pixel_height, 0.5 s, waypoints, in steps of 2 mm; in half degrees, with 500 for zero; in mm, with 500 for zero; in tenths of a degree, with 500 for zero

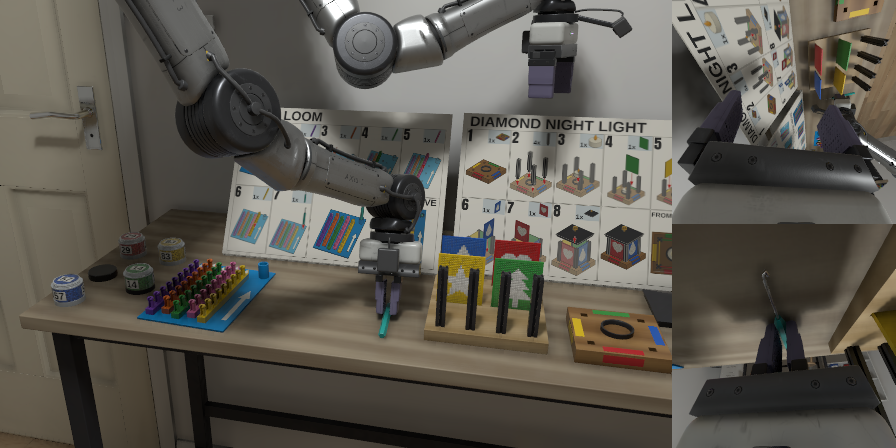R 78 482 879, -7 94 -33, 98 0 -19, 10. L 355 170 1050, 2 100 -9, -56 -6 -83, 94. Base. Camera 1300, 0 36 93, 100 1 0

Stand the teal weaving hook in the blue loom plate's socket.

R376271437514508497490
